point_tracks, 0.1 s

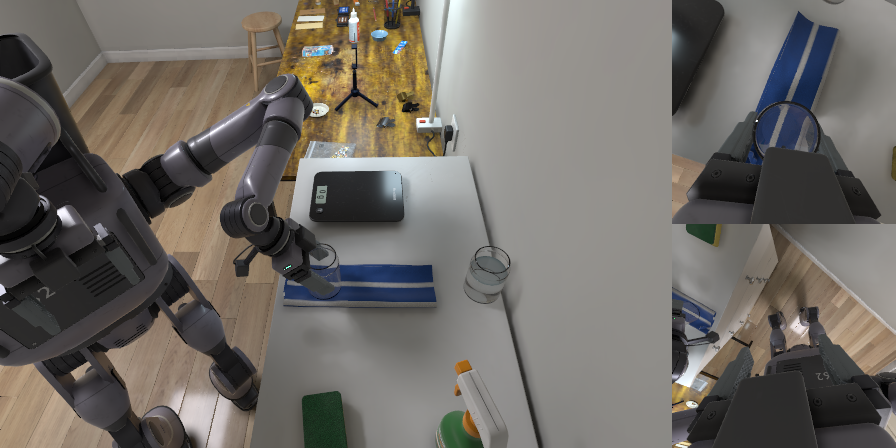R -317 93 530, 6 66 75, -74 53 -40, 94. L -26 90 802, 59 48 65, 13 74 -66, 74. Camera 1666, -6 -66 -75
0: (31.9, 236.3, 0.440)
1: (131.2, 269.6, 0.553)
2: (44.0, 323.2, 0.507)
10: (280.3, 241.4, 0.723)
11: (324.4, 289.5, 0.770)
12: (319.1, 250.6, 0.833)

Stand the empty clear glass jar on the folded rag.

0: (32.3, 236.4, 0.440)
1: (131.5, 269.7, 0.553)
2: (44.2, 323.2, 0.507)
10: (281.0, 242.1, 0.725)
11: (325.2, 294.7, 0.766)
12: (318.7, 247.4, 0.842)
